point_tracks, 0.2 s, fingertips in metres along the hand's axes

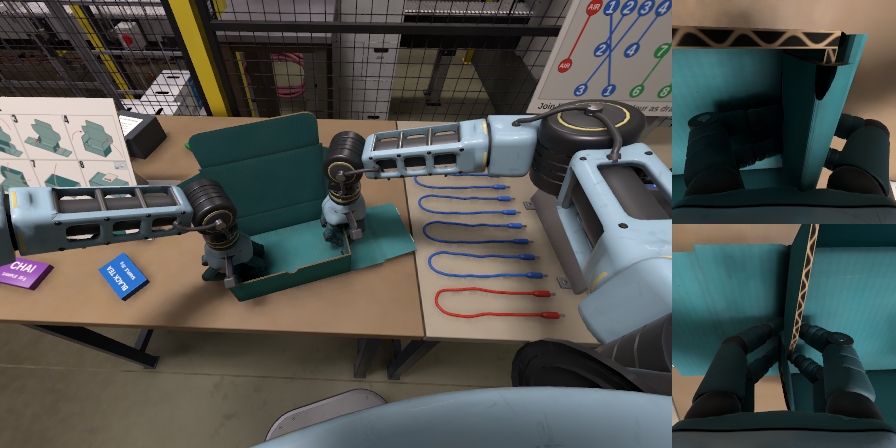R 15 23 651, -1 59 81, -96 22 -17, 0, tips 19 -6 131, 19 9 130, -19 6 131, -19 -8 131. L -208 104 626, -5 59 81, -96 20 -21, 2, tips 19 13 106, 19 -5 104, -19 -6 103, -19 13 105. Base. Camera 568, 0 -58 -81
0: (343.0, 198.3, 0.554)
1: (345.7, 232.3, 0.653)
2: (337.2, 234.3, 0.650)
3 thumb: (0.019, -0.006, 0.131)
4 index: (0.019, 0.009, 0.130)
5 middle: (-0.019, 0.006, 0.131)
6 ring: (-0.019, -0.008, 0.131)
10: (225.1, 241.0, 0.529)
11: (233.9, 271.9, 0.624)
12: (244.6, 269.5, 0.629)
13 thumb: (0.019, 0.013, 0.106)
14 index: (0.019, -0.005, 0.104)
15 middle: (-0.019, -0.006, 0.103)
16 ring: (-0.019, 0.013, 0.105)
base: (0.000, 0.000, 0.000)

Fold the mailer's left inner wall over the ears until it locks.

0: (342.9, 198.1, 0.555)
1: (345.6, 232.2, 0.654)
2: (337.1, 234.2, 0.650)
3 thumb: (0.019, 0.002, 0.127)
4 index: (0.019, 0.000, 0.127)
5 middle: (-0.019, -0.008, 0.124)
6 ring: (-0.019, 0.007, 0.123)
10: (229.8, 244.9, 0.543)
11: (235.8, 275.4, 0.635)
12: (245.1, 273.5, 0.640)
13 thumb: (0.019, 0.005, 0.101)
14 index: (0.019, 0.005, 0.096)
15 middle: (-0.019, 0.004, 0.097)
16 ring: (-0.019, 0.000, 0.096)
